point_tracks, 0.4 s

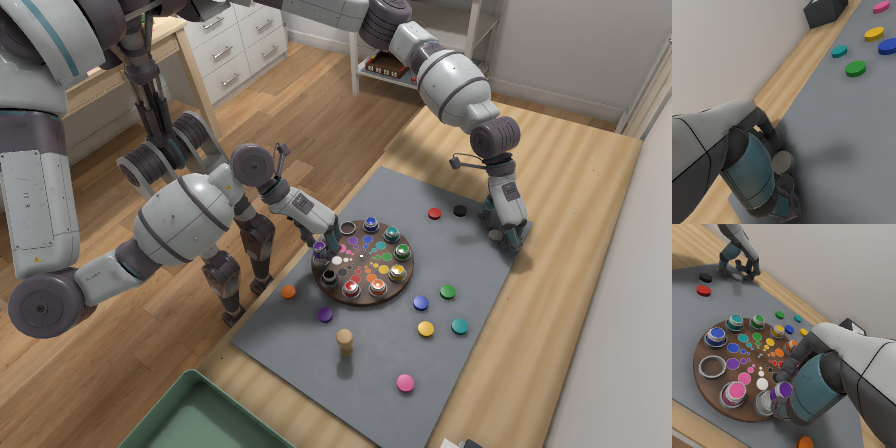R -36 48 949, 9 64 76, 86 33 -38, 23, tips 22 34 153, 30 77 155, 5 77 155. L 402 33 1029, 8 65 76, -36 -69 63, 28, tips 24 -25 133, 25 -91 135, 9 -54 93. Base. Camera 846, -8 -65 -76
0: (312.4, 209.0, 0.858)
1: (311.4, 240.7, 0.957)
2: (327.2, 247.1, 0.941)
3: (0.022, 0.034, 0.153)
4: (0.030, 0.077, 0.155)
5: (0.005, 0.077, 0.155)
10: (506.8, 203.2, 0.938)
11: (489.9, 229.3, 1.044)
12: (501.4, 242.9, 1.014)
13: (0.024, -0.025, 0.133)
14: (0.025, -0.091, 0.135)
15: (0.009, -0.054, 0.093)
base: (0.000, 0.000, 0.000)

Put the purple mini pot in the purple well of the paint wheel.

0: (336.4, 180.8, 0.910)
1: (336.3, 214.3, 1.007)
2: (345.0, 219.4, 0.994)
3: (0.023, 0.051, 0.149)
4: (0.030, 0.066, 0.151)
5: (0.007, 0.069, 0.152)
10: (506.9, 203.1, 0.937)
11: (489.9, 229.2, 1.043)
12: (501.5, 242.8, 1.013)
14: (0.025, -0.092, 0.135)
